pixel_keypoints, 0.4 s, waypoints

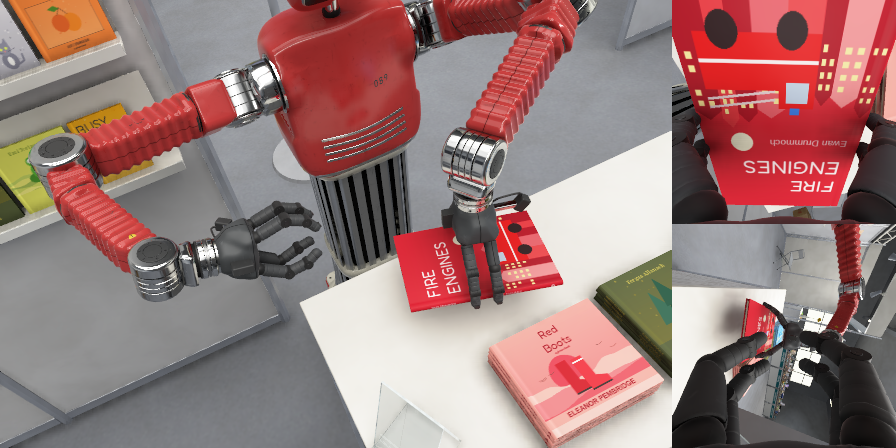R -44 17 825, 93 -21 31, -1 -83 -55, 35, tips 18 -26 147, 18 25 146, -18 25 146, -18 -25 146. L 239 65 903, 17 69 71, 9 70 -71, 126, tips 18 90 135, 18 -92 135, -18 -91 135, -18 91 135. Camera 842, -16 -64 -75

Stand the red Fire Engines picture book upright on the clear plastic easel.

R399539500473537502472491499t500500500i500500500m500500500r500500500 L608464455602595449617505451t500482508i500529512m500528512r500473512
